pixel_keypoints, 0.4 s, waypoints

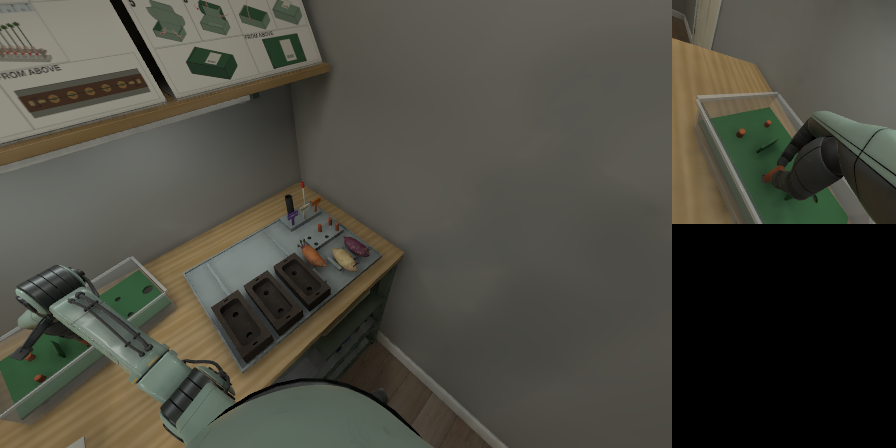R -651 274 640, -2 69 73, -98 -14 10, 1, tips 20 42 149, 21 69 150, 8 54 76, -13 52 67. Base. Camera 748, 0 -70 -71

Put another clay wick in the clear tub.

R203634511244666510240663509t501510497i502491497m500500500r500500500 B500500500
